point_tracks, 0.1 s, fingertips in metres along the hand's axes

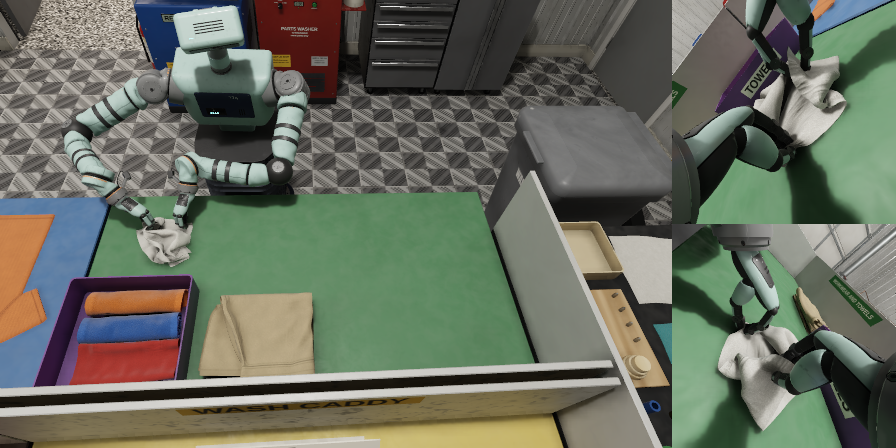R -609 2 1315, 10 65 75, 85 34 -41, 1, tips 13 35 103, 18 47 104, 3 49 104. L -514 -2 1374, -7 68 73, 16 -72 68, 0, tips 13 -36 101, 17 -47 104, 3 -47 104. Base. Camera 1953, 5 -58 -81
0: (130.2, 197.8, 1.225)
1: (145.8, 222.4, 1.320)
2: (150.0, 224.6, 1.311)
3 thumb: (0.013, 0.035, 0.103)
4 index: (0.018, 0.047, 0.104)
5 middle: (0.003, 0.049, 0.104)
10: (176.0, 196.8, 1.286)
11: (185.0, 220.2, 1.381)
12: (182.5, 224.4, 1.367)
13 thumb: (0.013, -0.036, 0.101)
14 index: (0.017, -0.047, 0.104)
15 middle: (0.003, -0.047, 0.104)
base: (0.000, 0.000, 0.000)

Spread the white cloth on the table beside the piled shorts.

0: (130.1, 198.0, 1.225)
1: (145.9, 222.7, 1.320)
2: (149.9, 224.8, 1.311)
3 thumb: (0.014, 0.040, 0.101)
4 index: (0.017, 0.044, 0.103)
5 middle: (0.004, 0.047, 0.103)
10: (176.4, 197.4, 1.289)
11: (185.4, 220.7, 1.384)
12: (183.0, 224.9, 1.370)
13 thumb: (0.014, -0.043, 0.099)
14 index: (0.017, -0.040, 0.101)
15 middle: (0.003, -0.044, 0.103)
